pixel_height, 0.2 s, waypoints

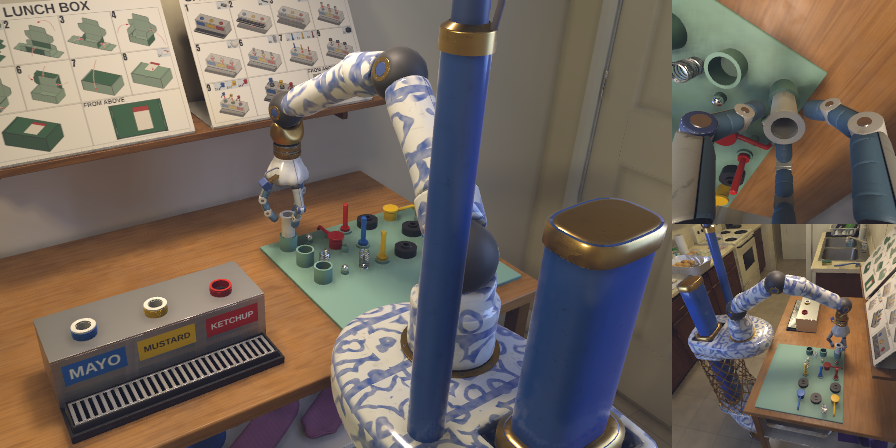R -97 696 1326, -1 100 1, -53 -1 85, 44, tips 0 -30 147, 26 15 147, -26 15 147. Base. Camera 790, 1 47 88, 100 -2 0

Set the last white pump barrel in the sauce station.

R287215094500500500490t500506500i496497500m504497500 B500500500
